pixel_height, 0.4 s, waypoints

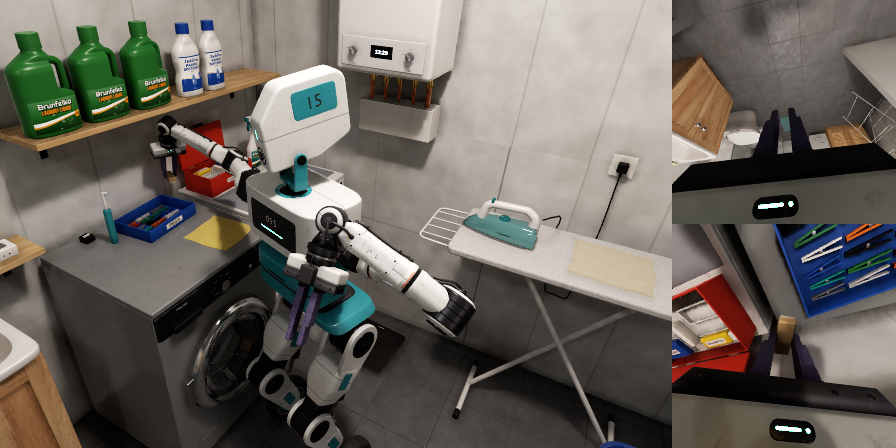R -683 809 1755, -20 93 31, -83 0 -55, 29. L -62 693 702, -27 86 -43, 84 0 -54, 18. Base. Camera 939, 2 51 86, 100 -3 0

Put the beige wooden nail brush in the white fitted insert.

R184169134500558500471 L295335246 B500500500
